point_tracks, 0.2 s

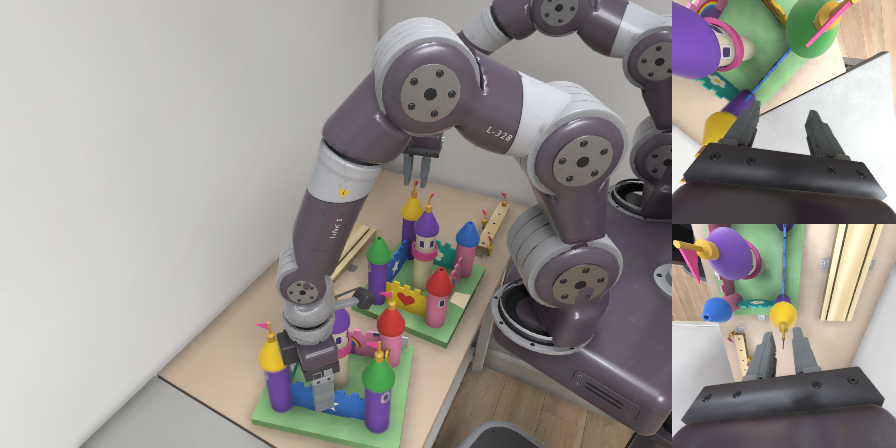R 180 -101 1056, 2 80 59, -95 -17 27, 26. L -30 241 711, 4 81 59, 34 54 -77, 64. Base. Camera 784, -3 -81 -59
0: (419.0, 129.4, 0.985)
1: (424.8, 179.9, 1.050)
2: (404.6, 176.9, 1.063)
10: (309.4, 327.8, 0.641)
11: (324.2, 404.3, 0.679)
12: (307.4, 359.7, 0.744)
base: (0.000, 0.000, 0.000)

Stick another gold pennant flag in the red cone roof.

0: (424.1, 114.9, 0.970)
1: (429.7, 166.8, 1.035)
2: (409.0, 164.3, 1.047)
10: (309.6, 327.9, 0.641)
11: (324.3, 404.4, 0.679)
12: (307.5, 359.8, 0.744)
